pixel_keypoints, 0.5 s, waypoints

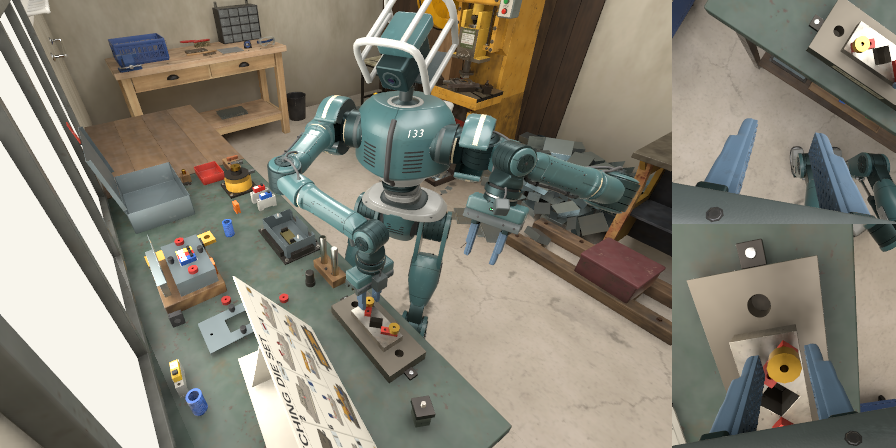R 83 192 918, 3 79 61, 81 -38 45, 34. L 311 63 785, -15 91 39, -80 -35 49, 44. Base. Camera 788, -3 -79 -61

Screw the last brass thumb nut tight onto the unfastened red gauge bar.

R533561500529614512536611489 L661465500 B500500500
